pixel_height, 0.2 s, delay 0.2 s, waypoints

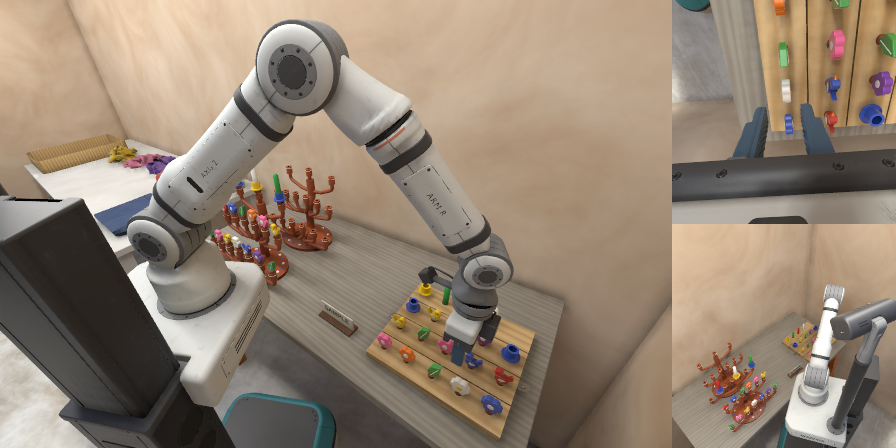R 203 529 360, 0 100 0, 64 0 77, 33. Base. Camera 667, -4 53 85, 100 8 0

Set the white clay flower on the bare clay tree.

R463358122500502500500 B500500500
